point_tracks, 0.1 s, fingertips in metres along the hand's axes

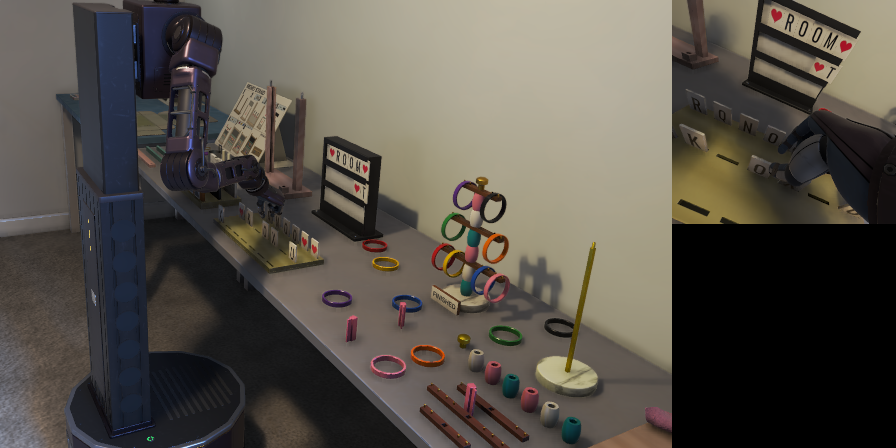R -188 -28 1938, -20 76 62, 90 -10 42, 7, tips 12 25 104, 13 53 105, 6 37 62, -8 34 55, -18 33 50. Base. Camera 738, 6 -94 -35
0: (274.2, 178.9, 1.865)
1: (263.3, 213.6, 1.933)
2: (272.3, 212.7, 1.944)
3 thumb: (0.012, 0.025, 0.104)
4 index: (0.013, 0.053, 0.105)
5 middle: (0.006, 0.037, 0.062)
6 ring: (-0.008, 0.034, 0.055)
7 little: (-0.018, 0.033, 0.050)
base: (0.000, 0.000, 0.000)

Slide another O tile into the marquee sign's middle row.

0: (274.2, 179.9, 1.866)
1: (263.2, 214.6, 1.934)
2: (272.3, 213.7, 1.945)
3 thumb: (0.013, 0.025, 0.105)
4 index: (0.012, 0.053, 0.105)
7 little: (-0.018, 0.033, 0.049)
